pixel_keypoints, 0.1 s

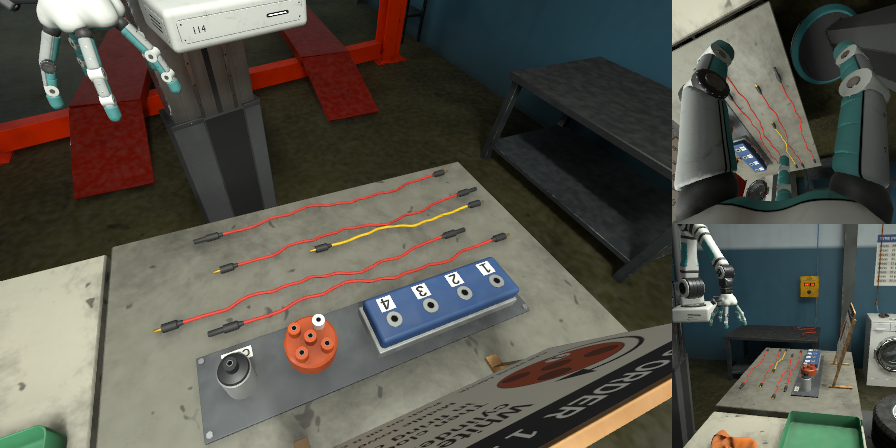R -358 -230 536, -2 66 75, 80 -44 41, 158, tips 0 -90 147, 85 -28 147, 53 73 147, -53 73 147, -85 -28 147. Base. Camera 637, 2 -66 -75

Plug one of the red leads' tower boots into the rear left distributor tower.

R245162502224312501339270502 B513535458
